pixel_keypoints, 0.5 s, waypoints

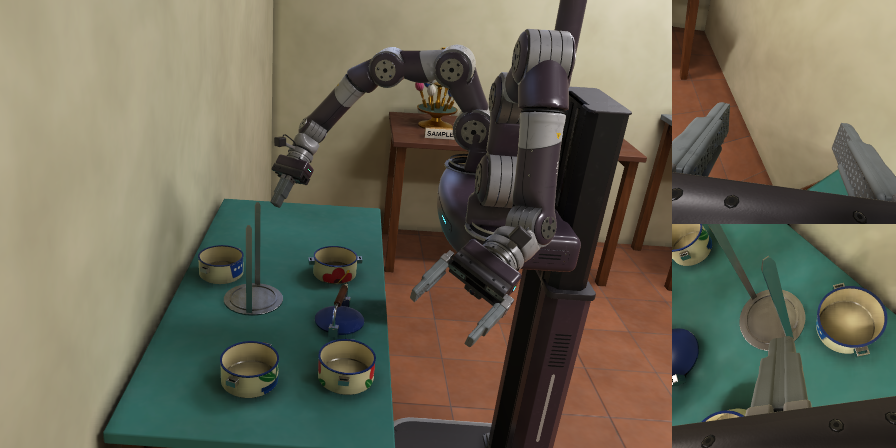R -155 -60 1677, -42 88 -24, -84 -27 47, 0. L 162 133 943, -70 59 -41, -72 -59 37, 94. Base. Camera 877, 5 -91 -42

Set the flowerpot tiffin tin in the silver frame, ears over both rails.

R459467529 L644652548 B500500500
